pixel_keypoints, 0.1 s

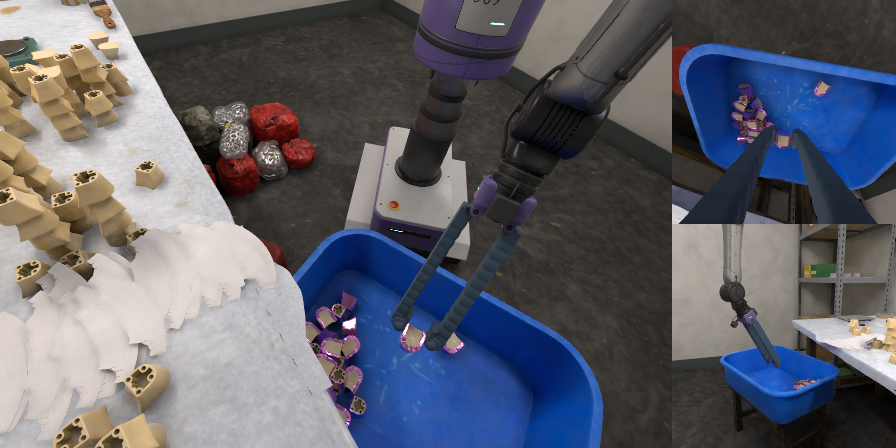R 162 200 597, -34 83 44, 85 47 -24, 41. Camera 1112, 6 -59 -80

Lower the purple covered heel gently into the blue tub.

R610595539571652531595672535
